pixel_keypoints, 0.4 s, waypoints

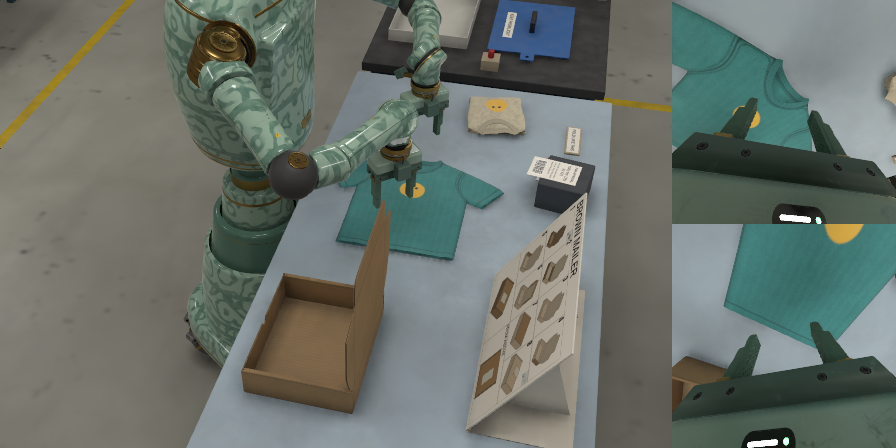R 126 -61 1953, 1 75 66, 90 -29 32, 71. L 211 -222 2163, 1 75 66, 90 -30 32, 71. Base. Camera 1366, -1 -75 -66

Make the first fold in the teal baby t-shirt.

R572421504552487509588481498 L598320505611378500579384509 B500499500
